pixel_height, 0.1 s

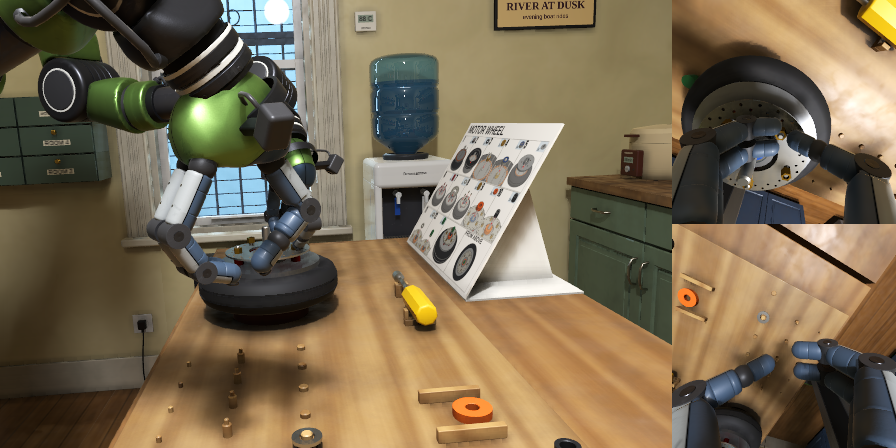R -76 115 414, 0 100 0, -81 0 -59, 16, tips 0 -17 130, 12 16 131, -12 16 131. L -65 176 771, 0 100 0, 49 0 -87, 5, tips 0 11 129, 12 -11 130, -12 -11 130. Base. Camera 284, -1 18 98, 100 4 0

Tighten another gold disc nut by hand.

R242277169500500500501t500501500i500500500m500500500 L295249106500500500495t500495500i500505500m500505500 B500500500
